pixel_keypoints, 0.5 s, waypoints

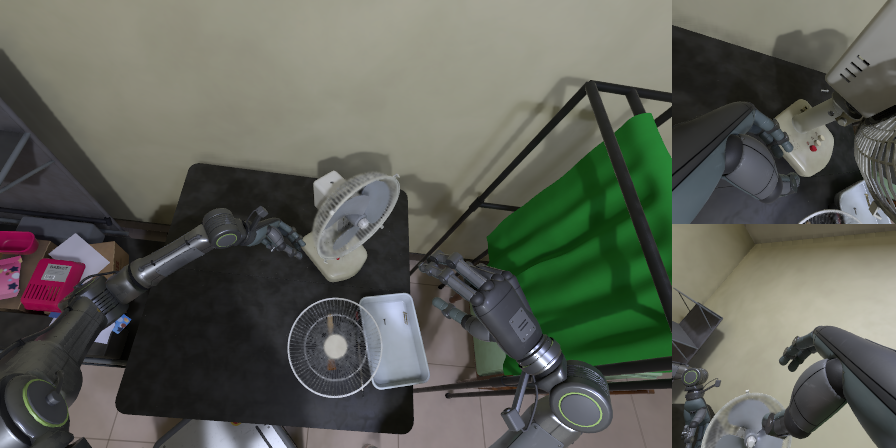R 171 105 609, -59 -27 76, -31 -79 -52, 75, tips 18 9 148, 28 102 149, 8 102 149, -12 47 79, -26 46 71. L -110 72 1025, 71 60 38, 3 50 -86, 32, tips 18 -31 148, 28 -80 150, 7 -81 149, -12 -48 79, -25 -46 71. Camera 1097, 12 -45 -88

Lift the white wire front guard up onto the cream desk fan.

R664639500603620502594557497t500500499i500500500m500500500r500500500l501500500 L429569506459615492456611488t500497500i500503500m500503500r500500500l500500500
